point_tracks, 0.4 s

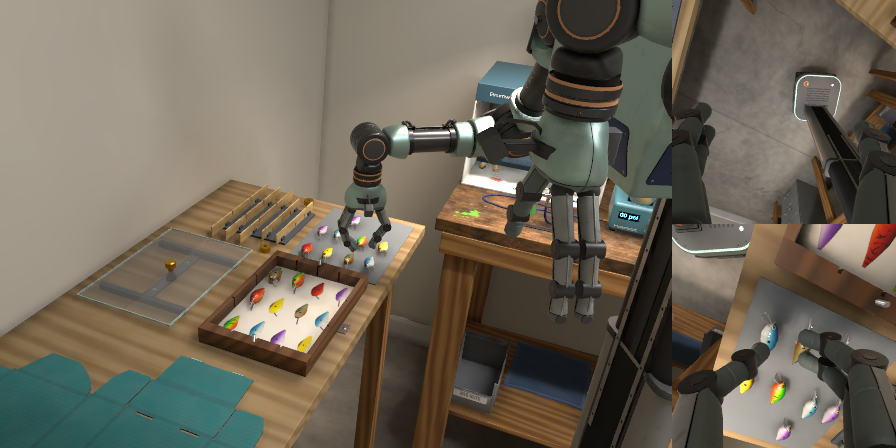R 59 40 1433, -4 88 48, -100 1 -10, 26, tips 0 -22 145, 12 21 147, -12 21 147. L 194 35 616, -6 88 46, -9 -47 88, 126, tips 0 75 145, 12 -74 147, -12 -74 147. Base. Camera 763, 7 -88 -46
0: (365.1, 192.4, 1.375)
1: (371.9, 241.1, 1.435)
2: (351.3, 241.3, 1.431)
3: (0.000, -0.022, 0.145)
4: (0.012, 0.021, 0.147)
5: (-0.012, 0.021, 0.147)
10: (568.9, 140.4, 0.560)
11: (513.9, 223.5, 0.680)
12: (571.3, 304.0, 0.551)
13: (0.000, 0.075, 0.145)
14: (0.012, -0.074, 0.147)
15: (-0.012, -0.074, 0.147)
base: (0.000, 0.000, 0.000)

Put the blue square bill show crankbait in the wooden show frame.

0: (375.4, 199.2, 1.403)
1: (380.6, 248.8, 1.455)
2: (360.5, 245.5, 1.463)
10: (568.8, 140.5, 0.560)
11: (513.8, 223.8, 0.680)
12: (571.3, 304.1, 0.551)
